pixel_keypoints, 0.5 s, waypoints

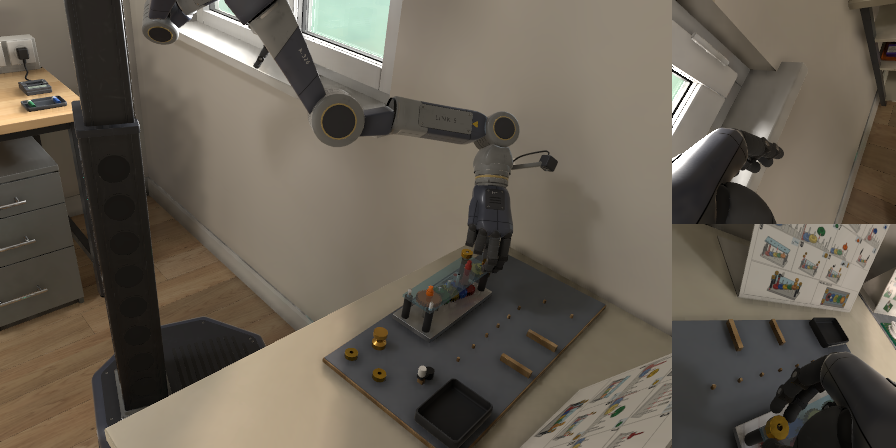R 285 67 1040, -7 85 52, -8 51 -85, 22, tips 15 28 124, 24 66 125, 6 65 125, -10 40 62, -21 40 57. L -139 -389 1404, -25 83 50, -97 -18 -19, 96, tips 15 12 123, 21 -106 124, 4 -106 125, -13 -107 122, -28 -104 102. Base. Camera 671, 8 -85 -53

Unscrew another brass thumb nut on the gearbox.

R665469500649545497653561503t500503500i500496500m500496500r500500503l500500502 L454196500 B500500500
